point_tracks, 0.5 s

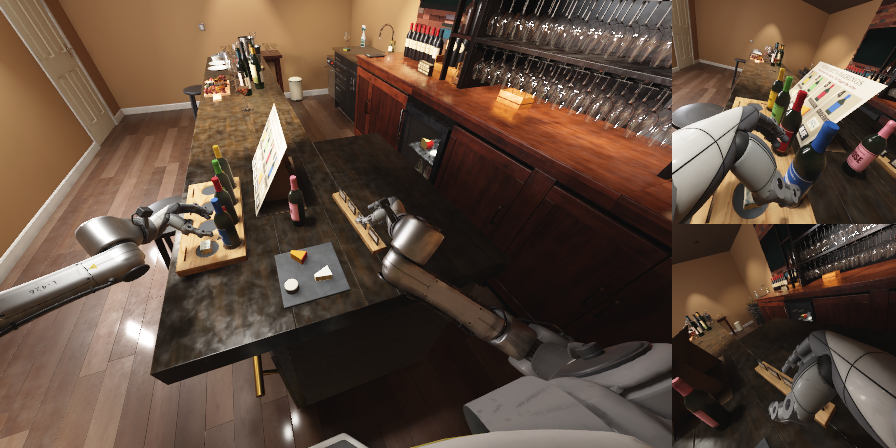R 84 -31 697, -65 7 75, 60 -55 57, 30, tips 13 19 134, 16 83 135, 7 47 80, -11 43 71. L -375 -3 728, 71 24 67, 40 64 -65, 65, tips 12 -10 134, 26 -91 135, 7 -92 135, -11 -43 71. Base. Head -18 44. Camera 633, 0 -72 -69
0: (401.8, 207.0, 0.607)
1: (360.2, 216.9, 0.683)
2: (369.8, 207.4, 0.712)
3: (0.013, 0.019, 0.134)
4: (0.016, 0.083, 0.135)
5: (0.007, 0.047, 0.080)
6: (-0.011, 0.043, 0.071)
10: (158.0, 211.0, 0.648)
11: (207.6, 231.7, 0.700)
12: (205.6, 213.1, 0.756)
13: (0.012, -0.010, 0.134)
14: (0.026, -0.091, 0.135)
15: (0.007, -0.092, 0.135)
16: (-0.011, -0.043, 0.071)
base: (0.000, 0.000, 0.000)
head: (-0.320, 0.763)

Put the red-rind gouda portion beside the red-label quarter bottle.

0: (401.7, 207.0, 0.607)
1: (360.1, 216.9, 0.683)
2: (369.7, 207.4, 0.712)
3: (0.013, 0.018, 0.134)
10: (153.1, 210.0, 0.642)
11: (203.4, 231.1, 0.694)
12: (201.8, 212.7, 0.750)
